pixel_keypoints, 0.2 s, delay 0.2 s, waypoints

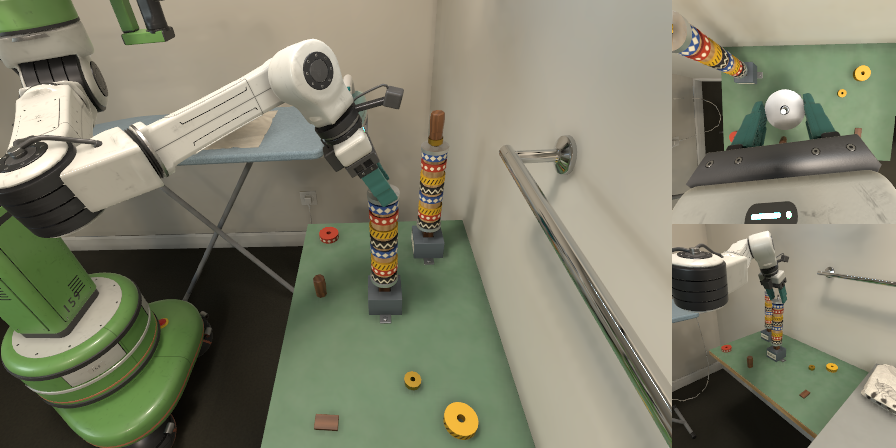R 79 -63 618, 54 62 56, 11 61 -78, 52. Base. Camera 640, -9 -78 -62

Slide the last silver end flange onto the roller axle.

R508365503540425513551467491 B500500500
